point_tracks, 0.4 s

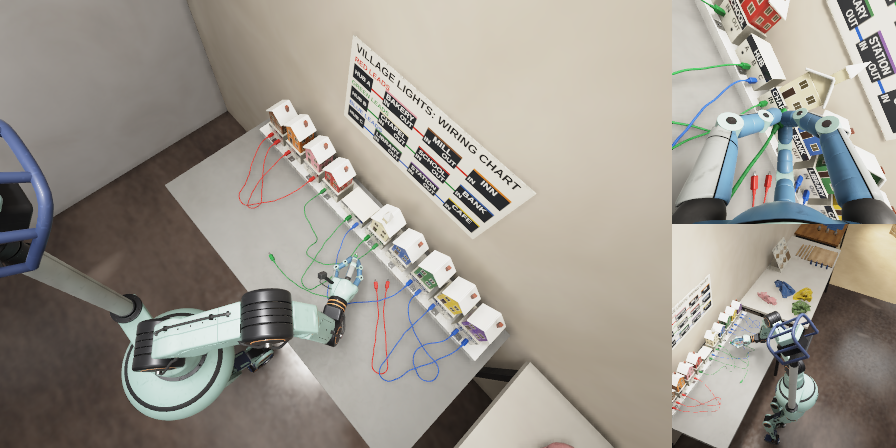R 59 121 1121, 34 -77 55, 90 9 -43, 3, tips 0 -12 144, 4 2 143, -11 8 145. Base. Camera 1247, 5 -35 -93
0: (340.7, 291.0, 1.055)
1: (349.5, 258.9, 1.126)
2: (355.9, 259.9, 1.116)
3: (0.000, -0.012, 0.144)
4: (0.004, 0.002, 0.143)
5: (-0.011, 0.008, 0.145)
base: (0.000, 0.000, 0.000)

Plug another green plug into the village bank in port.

0: (347.3, 288.0, 1.096)
1: (362.8, 263.9, 1.177)
2: (368.5, 265.9, 1.165)
3: (-0.001, 0.008, 0.131)
4: (0.000, 0.000, 0.141)
5: (0.010, -0.015, 0.124)
